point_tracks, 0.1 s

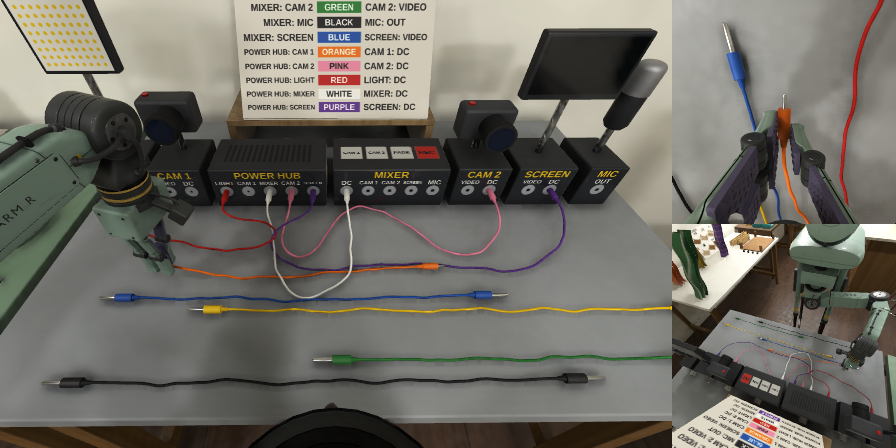R -291 60 555, -6 71 70, 20 -68 70, 11. Base. Head 0 46. Camera 1321, 0 -70 -72
0: (135.5, 205.6, 0.470)
1: (156.5, 265.6, 0.544)
2: (166.9, 251.9, 0.566)
base: (0.000, 0.000, 0.000)
head: (-0.001, 0.801)

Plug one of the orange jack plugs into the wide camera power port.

0: (135.1, 181.7, 0.469)
1: (155.7, 243.9, 0.544)
2: (164.1, 235.9, 0.558)
head: (-0.002, 0.799)
